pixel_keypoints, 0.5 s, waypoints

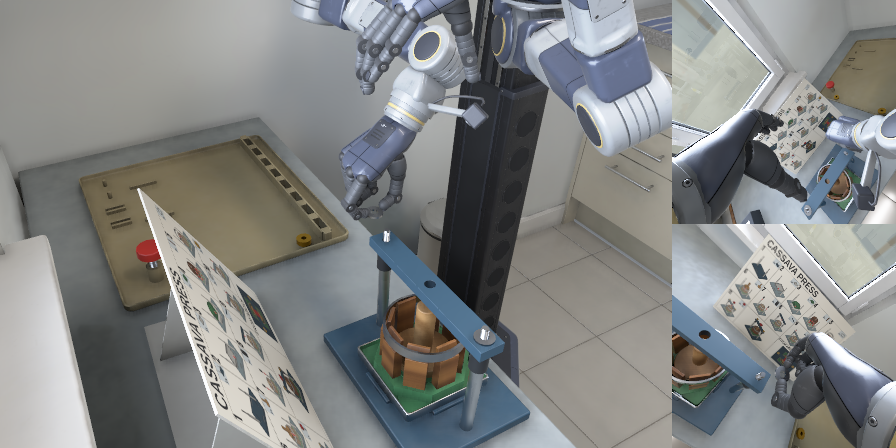R 52 -14 868, -2 81 58, -82 32 -48, 11, tips 18 29 107, 18 63 108, 6 45 63, -10 42 56, -22 42 51. L 92 -164 657, 1 81 59, 100 -5 5, 96, tips 15 12 123, 21 -106 124, 4 -106 125, -13 -107 122, -28 -104 102. Base. Camera 725, -1 -81 -59

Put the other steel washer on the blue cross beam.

R556394493555502490545508496t500503498i501494497m500499501r500500500l501500500 L590119501 B500500500
